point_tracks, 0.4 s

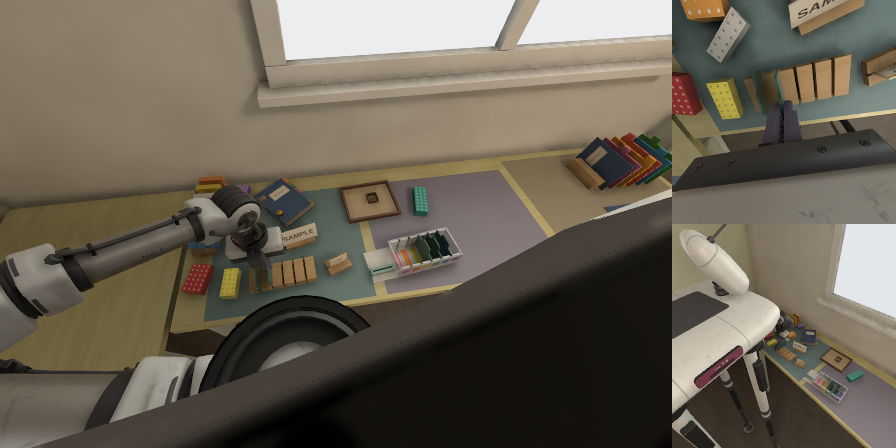R -171 99 601, 0 56 83, 98 -18 12, 3. Base. Head -20 56. Camera 651, 0 -56 -83
0: (251.9, 238.5, 0.502)
1: (261.0, 263.9, 0.600)
2: (270.4, 262.1, 0.603)
base: (0.000, 0.000, 0.000)
head: (-0.355, 0.982)

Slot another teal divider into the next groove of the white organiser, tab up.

0: (290.4, 226.0, 0.487)
1: (293.3, 254.2, 0.585)
2: (302.8, 252.4, 0.588)
